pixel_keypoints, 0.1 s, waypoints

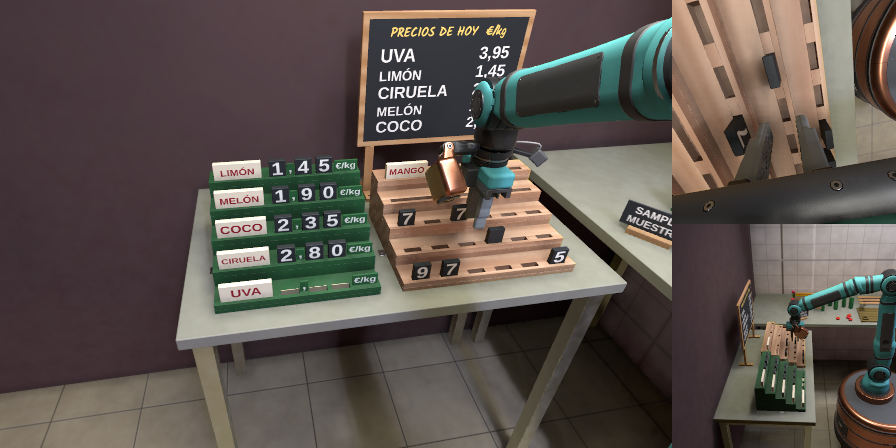R 271 -13 838, -2 83 56, 18 55 -81, 26. Camera 526, 2 -82 -57

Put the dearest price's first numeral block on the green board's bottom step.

R671412518651484516662503517
